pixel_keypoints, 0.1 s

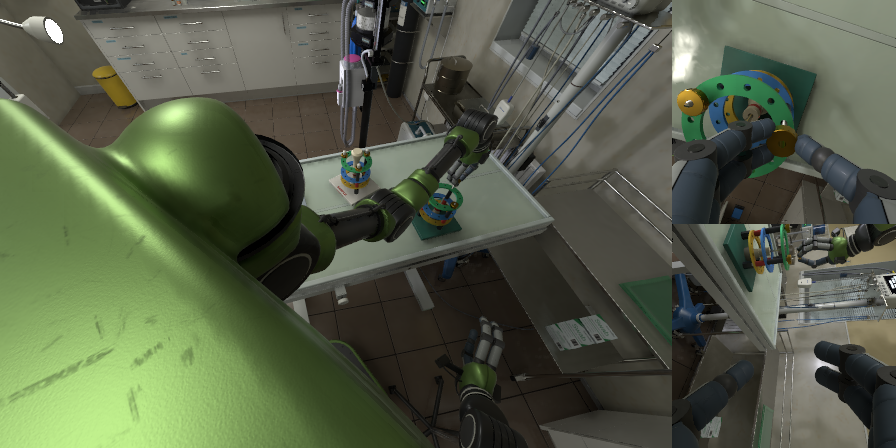R 341 251 570, 46 -64 62, 8 -67 -74, 49, tips 0 -34 145, 12 33 146, -12 33 146. L 424 -155 840, -3 57 82, 89 -35 28, 15, tips 0 17 145, 12 -15 147, -12 -15 147. Base. Head 52 57. Camera 812, 0 -55 -84

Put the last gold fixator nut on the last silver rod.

R637737500t500500500i500500500m500500500 L636395518621435513617437518t500494498i500506498m500505498 B500500500
